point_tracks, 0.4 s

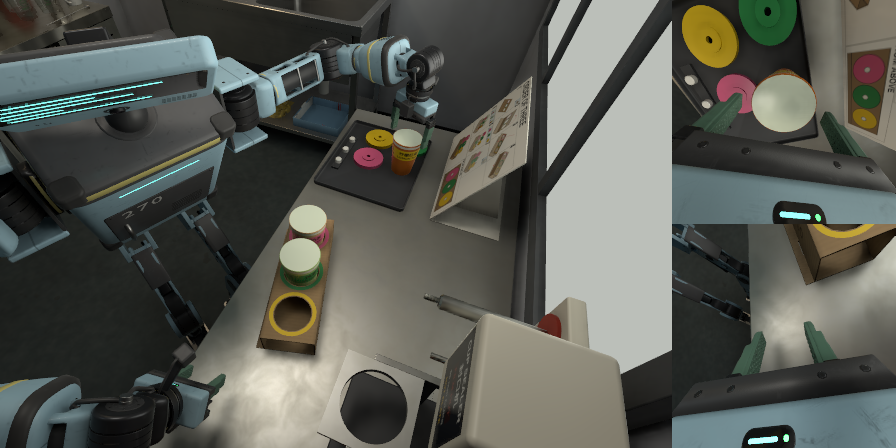R -243 281 640, 11 10 99, 97 20 -13, 55. L 214 -264 1023, -3 63 77, 62 62 -48, 110. Base. Camera 751, 3 -64 -77
0: (163.0, 403.0, 0.521)
1: (183.8, 370.6, 0.645)
2: (221.2, 381.2, 0.635)
10: (416.4, 95.5, 0.930)
11: (424.3, 144.2, 0.991)
12: (392.2, 122.4, 1.054)
base: (0.000, 0.000, 0.000)

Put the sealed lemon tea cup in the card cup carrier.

0: (163.0, 402.9, 0.521)
1: (183.9, 370.5, 0.645)
2: (221.2, 381.1, 0.635)
10: (414.2, 105.2, 0.952)
11: (422.0, 152.3, 1.014)
12: (390.8, 130.4, 1.076)
